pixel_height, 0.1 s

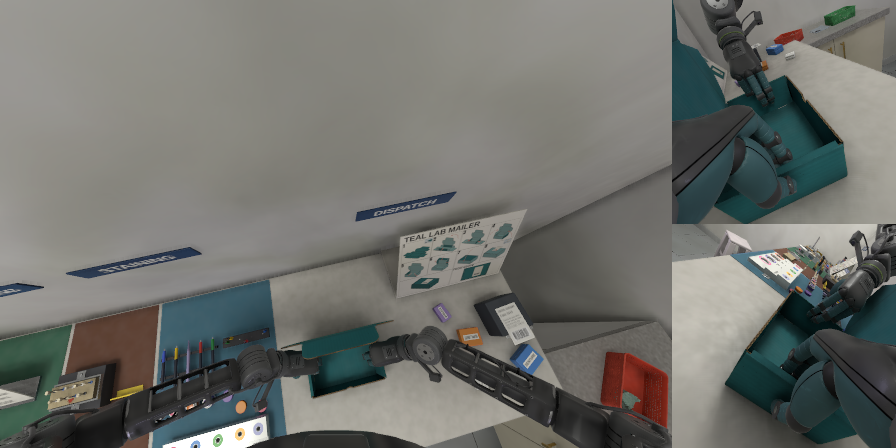R 136 866 -82, -7 100 0, -97 -6 -23, 13, tips 16 35 122, 24 64 124, 7 63 123, -10 43 53. L -80 848 -123, 10 97 -21, -98 5 -22, 3, tips 14 -33 123, 23 -52 124, 6 -51 124, -10 -43 55. Base. Head 0 66. Camera 905, 0 91 41, 100 0 0

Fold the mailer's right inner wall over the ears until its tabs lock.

R377353029497500499515t499490502i500508501m500507502r500498512 L310368057500500500497t501467484i498508496m499522485r500500500 B500500500
